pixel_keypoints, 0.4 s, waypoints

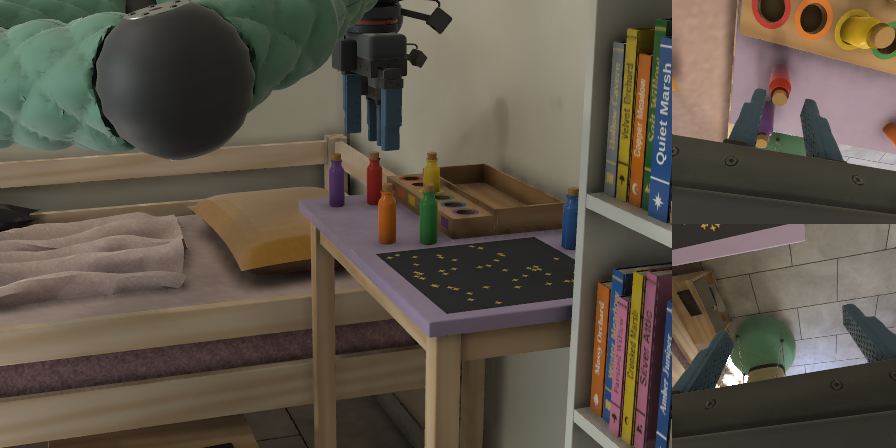R 43 -113 1247, 1 96 27, 35 25 -90, 110. L 75 -155 1808, 2 96 27, 30 26 -92, 36. Base. Camera 1249, -1 -96 -27

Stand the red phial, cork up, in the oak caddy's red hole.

R535214499 L540269501545374501534366501 B500500501
